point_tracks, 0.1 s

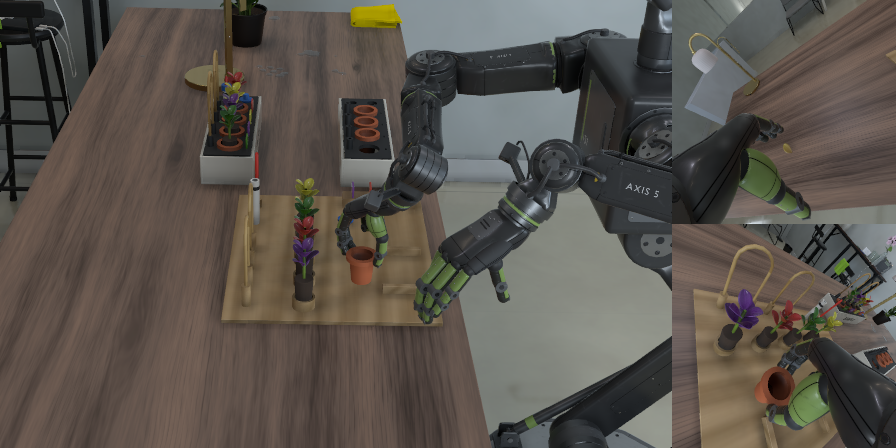R 47 51 1792, -3 87 49, -75 -35 57, 49, tips 15 14 124, 24 78 125, 6 77 125, -10 42 56, -22 41 52. L 169 102 1366, -3 87 49, 96 -11 26, 96, tips 15 12 123, 21 -106 124, 4 -106 125, -13 -107 122, -28 -104 102. Base. Camera 1008, 3 -87 -49
0: (364.6, 191.3, 1.733)
1: (376.7, 259.1, 1.773)
2: (346.8, 244.8, 1.812)
3: (0.015, 0.014, 0.124)
4: (0.024, 0.078, 0.125)
5: (0.006, 0.077, 0.125)
6: (-0.010, 0.042, 0.056)
7: (-0.022, 0.041, 0.052)
10: (470.7, 220.7, 1.307)
11: (501.9, 293.6, 1.381)
12: (421.1, 304.7, 1.351)
13: (0.015, 0.012, 0.123)
14: (0.021, -0.106, 0.124)
15: (0.004, -0.106, 0.125)
16: (-0.013, -0.107, 0.122)
17: (-0.028, -0.104, 0.102)
base: (0.000, 0.000, 0.000)

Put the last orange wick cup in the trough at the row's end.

0: (373.6, 174.0, 1.776)
1: (382.5, 239.2, 1.819)
2: (359.6, 228.7, 1.850)
3: (0.017, 0.029, 0.122)
4: (0.023, 0.070, 0.125)
5: (0.006, 0.070, 0.123)
6: (-0.011, 0.043, 0.055)
7: (-0.021, 0.041, 0.052)
10: (470.9, 220.3, 1.308)
11: (501.9, 293.4, 1.381)
12: (421.2, 304.4, 1.351)
